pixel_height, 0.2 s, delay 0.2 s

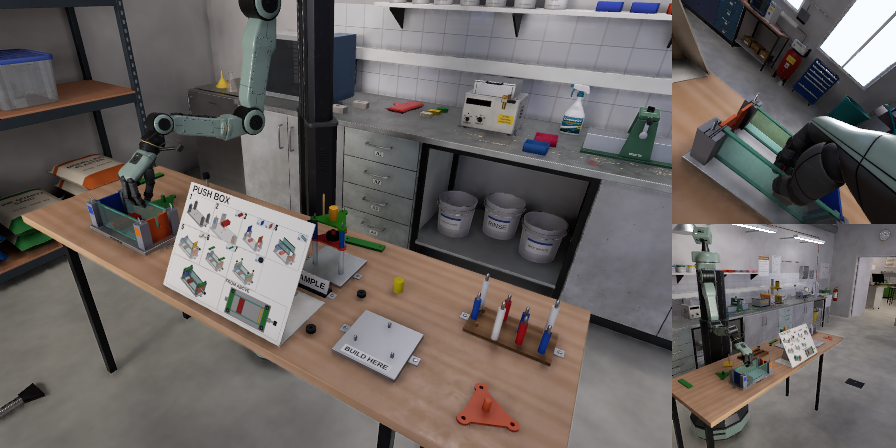R -626 637 1252, -3 100 0, -53 -1 -85, 1, tips 19 45 149, 31 66 150, 9 65 150, -13 51 67. Base. Camera 734, 1 49 87, 100 -2 0

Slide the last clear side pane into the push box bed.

R143201094500500500502t500499500i500501500m500501500r500499501 B500500500
